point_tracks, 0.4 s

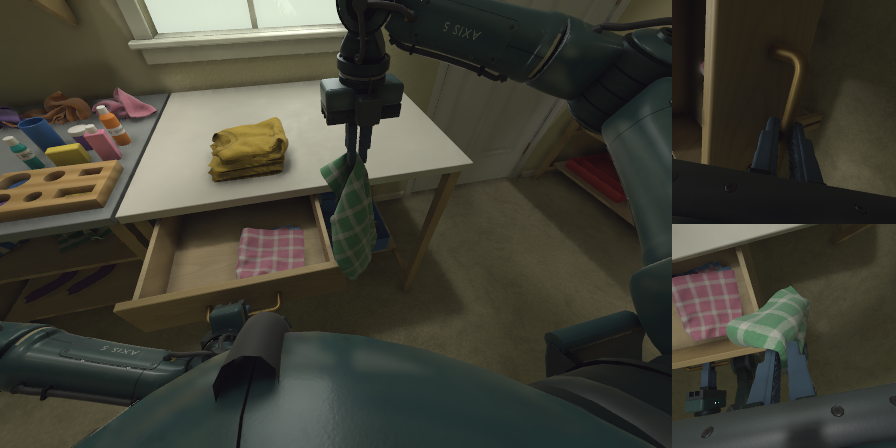R 36 -118 448, 0 66 75, 97 -18 15, 9. L -182 184 516, -15 -5 99, 17 98 7, 12. Base. Head -14 48. Camera 1225, 0 -66 -75
0: (360.9, 80.5, 0.358)
1: (347.8, 156.0, 0.445)
2: (363.9, 153.7, 0.450)
10: (229.4, 345.8, 0.398)
11: (245.8, 322.3, 0.518)
12: (242.8, 307.2, 0.515)
base: (0.000, 0.000, 0.000)
head: (-0.241, 0.846)

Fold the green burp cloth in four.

0: (360.9, 80.3, 0.357)
1: (348.6, 155.9, 0.445)
2: (363.1, 153.8, 0.449)
10: (227.2, 367.9, 0.376)
11: (244.4, 335.6, 0.495)
12: (242.5, 325.4, 0.493)
